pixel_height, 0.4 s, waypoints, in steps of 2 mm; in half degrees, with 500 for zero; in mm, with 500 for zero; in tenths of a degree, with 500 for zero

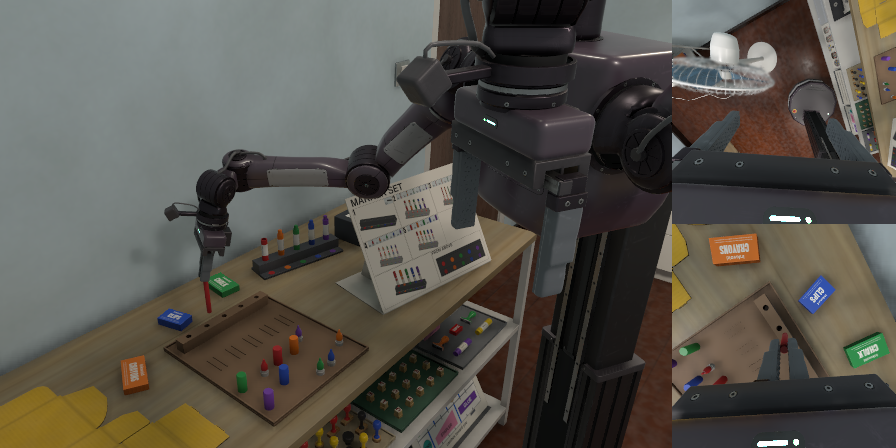R -305 681 1129, -22 97 -8, -37 -1 93, 10. L 135 231 427, 0 100 0, -34 0 94, 110. Base. Camera 1647, -1 44 90, 100 1 0

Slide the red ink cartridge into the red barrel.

R224236504499572500490 L501241708 B500500500
